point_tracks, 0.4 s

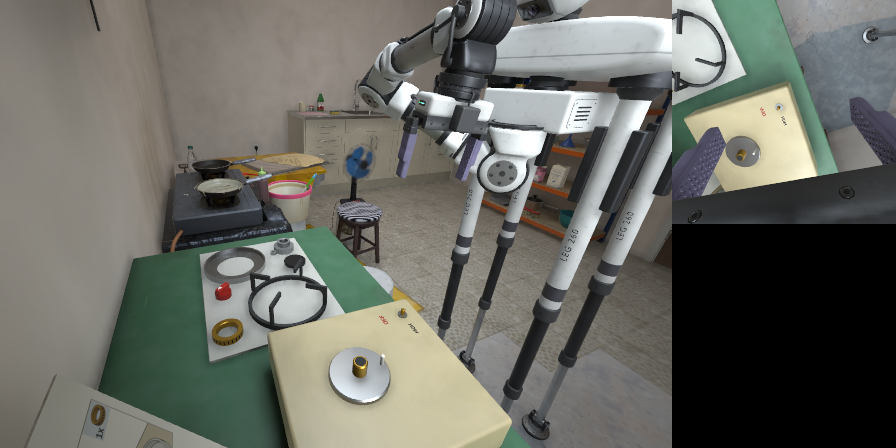R 169 -92 522, -14 86 49, 96 -1 29, 110. Base. Camera 471, 3 -90 -44
0: (455.6, 96.7, 0.463)
1: (398.9, 168.5, 0.503)
2: (463.5, 171.8, 0.541)
base: (0.000, 0.000, 0.000)

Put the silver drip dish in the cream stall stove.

0: (436.7, 100.6, 0.484)
1: (390.1, 167.9, 0.524)
2: (431.4, 172.6, 0.558)
